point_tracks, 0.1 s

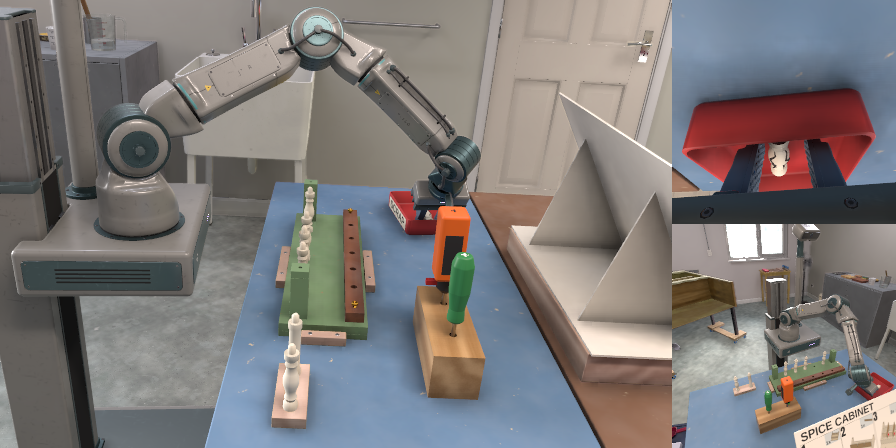R 206 -11 1381, -12 51 85, -99 1 -15, 33. Base. Camera 563, 5 -91 -41
0: (442.0, 188.1, 1.279)
1: (439.0, 217.9, 1.385)
2: (415.9, 218.2, 1.377)
base: (0.000, 0.000, 0.000)

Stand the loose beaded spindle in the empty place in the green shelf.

0: (443.0, 178.4, 1.273)
1: (440.1, 210.1, 1.378)
2: (416.9, 210.2, 1.370)
